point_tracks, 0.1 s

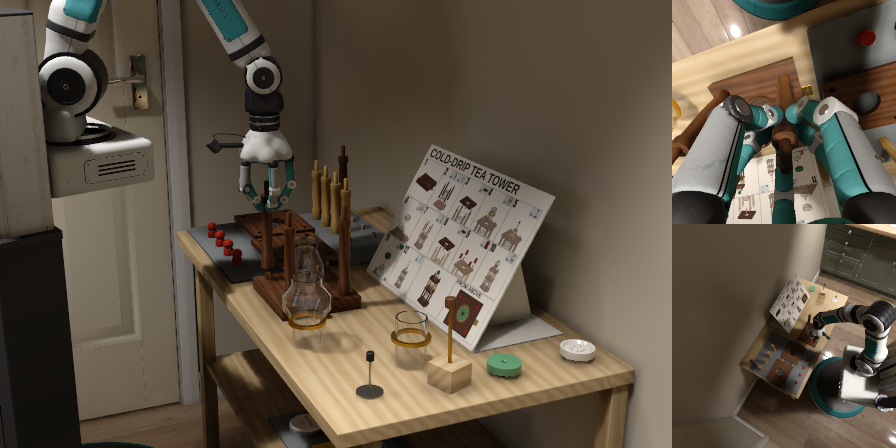R -136 -40 1822, 0 95 31, 75 -21 62, 16, tips 0 -15 144, 15 -5 145, 10 14 145, -10 13 145, -15 -4 145. Base. Camera 715, 0 -95 -31
0: (263.7, 142.8, 1.784)
1: (257.9, 204.6, 1.810)
2: (272.6, 201.0, 1.833)
3: (0.000, -0.015, 0.144)
4: (0.015, -0.005, 0.145)
5: (0.010, 0.014, 0.145)
6: (-0.010, 0.013, 0.145)
7: (-0.015, -0.004, 0.145)
base: (0.000, 0.000, 0.000)

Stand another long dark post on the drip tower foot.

0: (264.1, 144.5, 1.786)
1: (257.6, 206.4, 1.811)
2: (273.8, 202.5, 1.836)
3: (0.000, 0.011, 0.125)
4: (-0.021, 0.006, 0.113)
5: (-0.012, -0.017, 0.113)
6: (0.013, -0.018, 0.112)
7: (0.021, 0.008, 0.114)
